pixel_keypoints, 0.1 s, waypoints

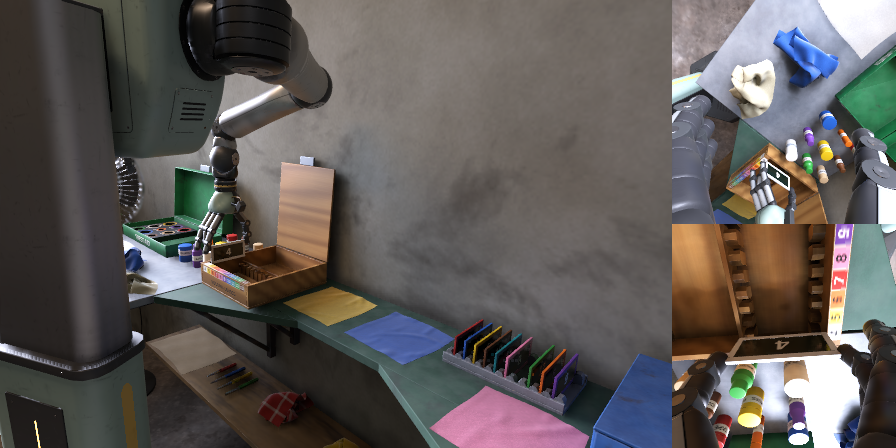R -304 50 1200, -3 97 24, -70 15 -70, 103, tips 0 -63 145, 23 78 145, 0 58 147, -23 78 145. L -605 -147 1176, -2 97 23, 8 -23 97, 126, tips 0 76 145, 23 -74 147, 0 -74 147, -23 -74 147. Base. Camera 454, 2 -97 -24

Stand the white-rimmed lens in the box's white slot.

R390466501408523497373533506t500509502i500500500m500486501r500500500 L276352500295415500264423500 B500499500
